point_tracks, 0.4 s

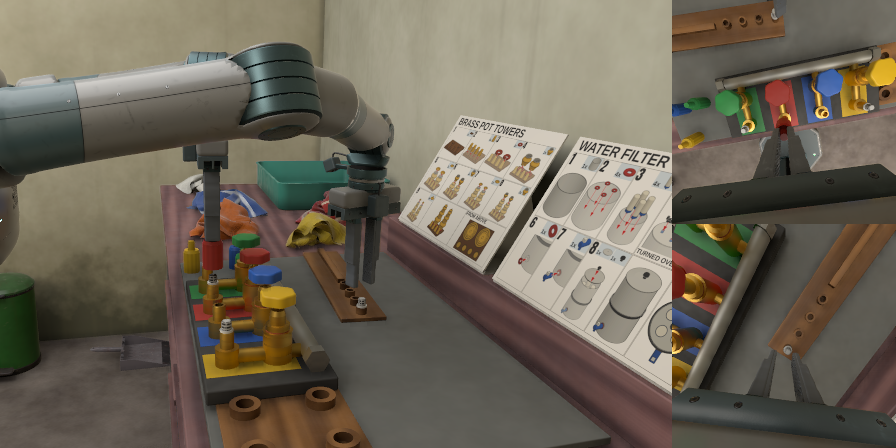R 44 97 1104, -5 97 24, 79 -11 61, 28. L -210 13 1038, -4 97 25, 24 25 -94, 13. Base. Camera 1277, 4 -97 -25
0: (363.5, 212.1, 1.075)
1: (349.2, 279.1, 1.090)
2: (369.6, 274.7, 1.119)
10: (210.1, 160.6, 1.008)
11: (211.7, 233.6, 1.022)
12: (210.7, 228.4, 1.053)
base: (0.000, 0.000, 0.000)

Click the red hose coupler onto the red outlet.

0: (365.7, 217.3, 1.082)
1: (352.2, 284.0, 1.097)
2: (372.3, 279.2, 1.126)
10: (210.0, 164.9, 1.007)
11: (211.6, 236.8, 1.027)
12: (211.0, 233.6, 1.046)
